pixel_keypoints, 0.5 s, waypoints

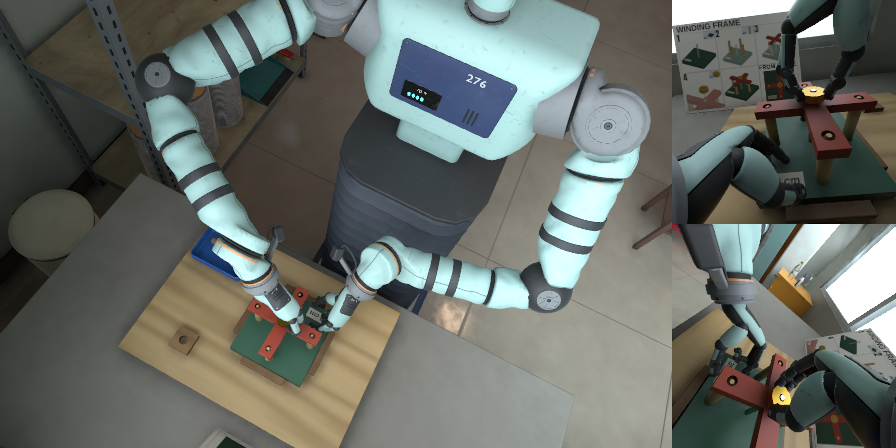R -94 174 919, -10 45 89, 68 68 -27, 20, tips 9 24 103, 18 55 105, 4 58 105. L -43 187 1004, -64 19 74, 14 -92 35, 18, tips 13 -18 104, 13 -61 106, 5 -37 63. Base. Camera 1041, 10 -46 -88

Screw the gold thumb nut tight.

R448607499446629497450647499t509525490i499486495m500488496 L516630504480618505476651503t500500500i499498499m500500500 B500500500
